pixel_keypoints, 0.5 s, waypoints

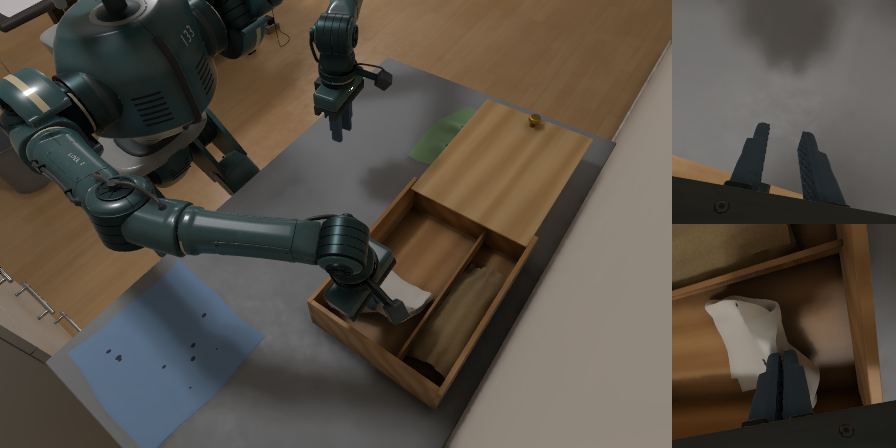R 59 125 731, 24 47 85, -59 76 -25, 2. L 12 -191 903, 6 58 81, -49 72 -49, 28. Base. Camera 739, -6 -59 -80

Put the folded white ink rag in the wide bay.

R518579509534616505528629506 L502284500
